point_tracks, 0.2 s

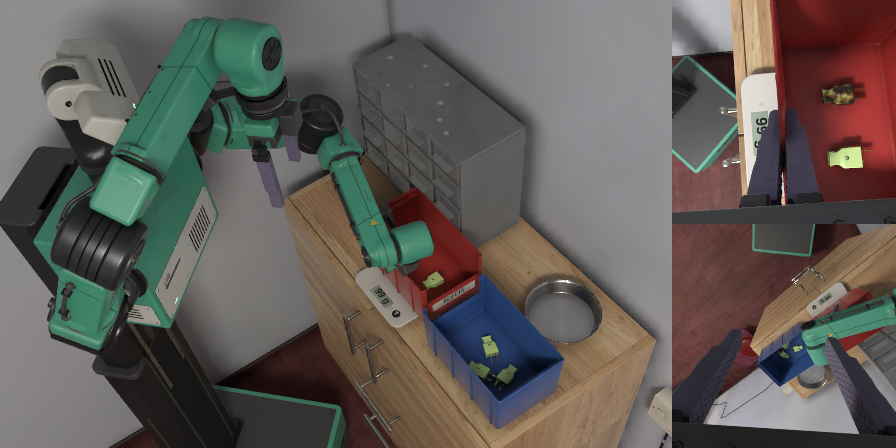R -73 -70 1088, 14 63 76, 23 -77 59, 80. L 112 84 1557, -11 23 97, 85 -49 21, 3. Camera 1356, -14 -63 -76
0: (267.5, 113.8, 0.997)
1: (275.0, 200.8, 1.059)
2: (293.8, 150.6, 1.118)
10: (399.5, 252.5, 1.441)
11: (393.1, 260.7, 1.559)
12: (384.0, 266.2, 1.555)

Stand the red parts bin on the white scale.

0: (267.4, 114.2, 0.997)
1: (274.9, 201.2, 1.058)
2: (293.8, 150.9, 1.118)
10: (399.8, 252.6, 1.441)
11: (401.2, 256.0, 1.563)
12: (376.2, 271.1, 1.550)
